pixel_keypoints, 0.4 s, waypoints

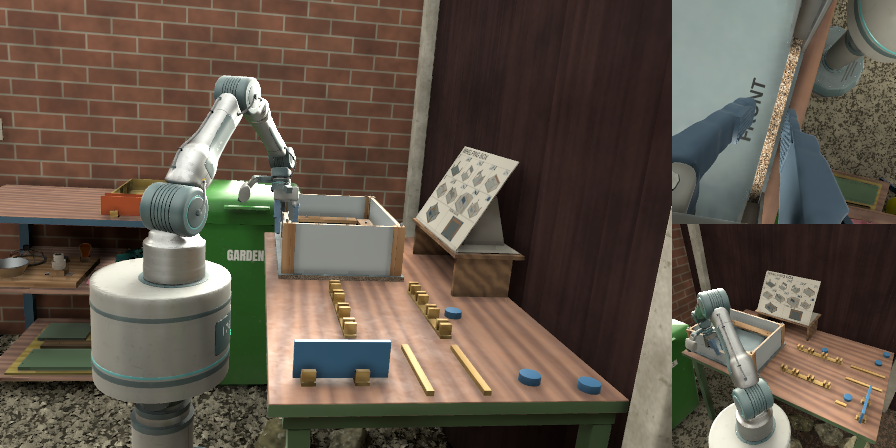R -189 21 1897, -1 99 -11, -99 -3 -14, 36. Base. Camera 1312, 7 -97 -23

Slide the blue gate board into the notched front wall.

R445420472452474474435473475 B500500500
